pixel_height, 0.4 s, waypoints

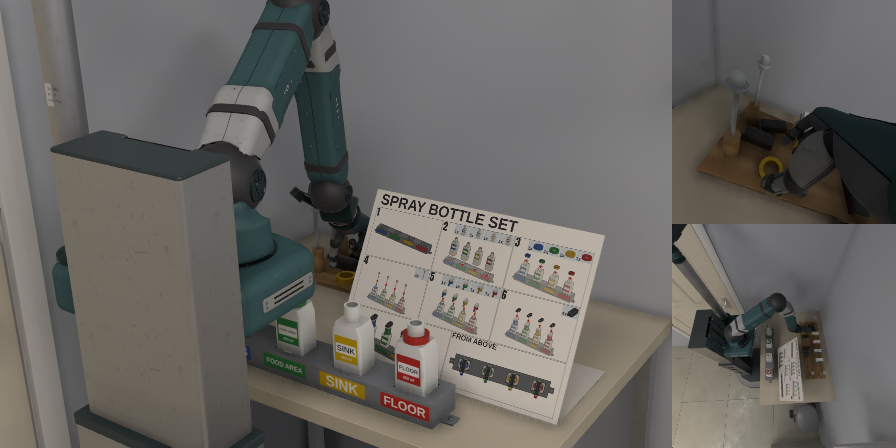R -12 826 1867, -23 94 24, 72 0 70, 35, tips 15 12 124, 15 81 125, 6 43 74. Base. Camera 889, -1 38 93, 100 4 0

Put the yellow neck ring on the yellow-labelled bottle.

R346274022500500500501t500500500i500501500m500500500 B500500500
